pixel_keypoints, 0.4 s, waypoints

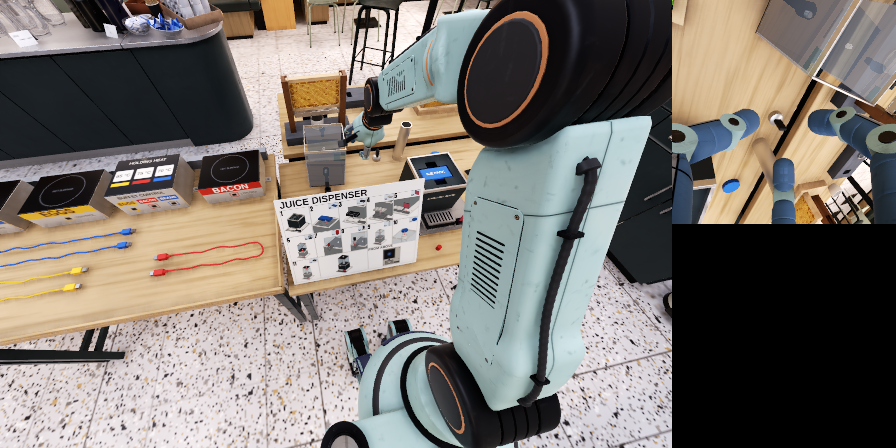R 81 -258 721, -9 5 100, -7 -100 4, 42, tips 0 -29 147, 25 14 146, -25 14 147. Base. Camera 739, 0 -51 -86

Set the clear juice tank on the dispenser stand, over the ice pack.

R487341556489392535486364552t500500500i500500500m500500500 B500500500
